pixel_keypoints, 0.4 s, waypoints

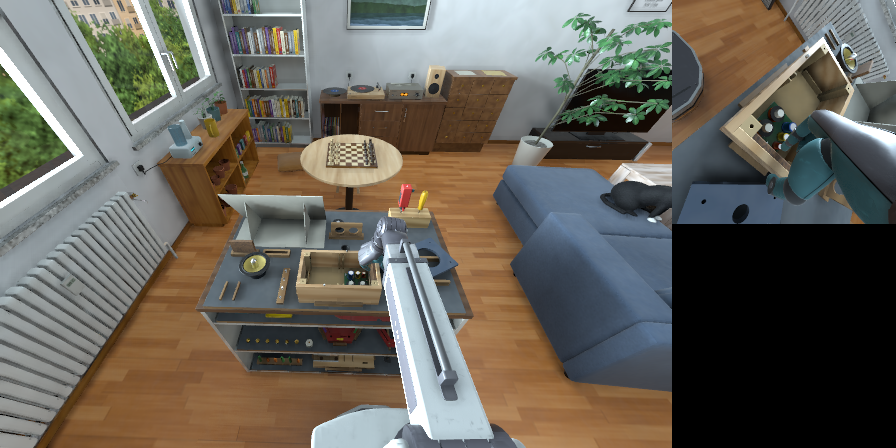R 145 160 915, 40 52 75, -91 26 31, 20, tips 15 20 122, 15 75 123, 6 36 87, -9 31 79, -18 32 70. Base. Camera 879, 0 -73 -69

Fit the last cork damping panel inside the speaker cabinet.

R529525454544547460536550456t500503500i500498500m500500500r500500499l501500500 B500500500
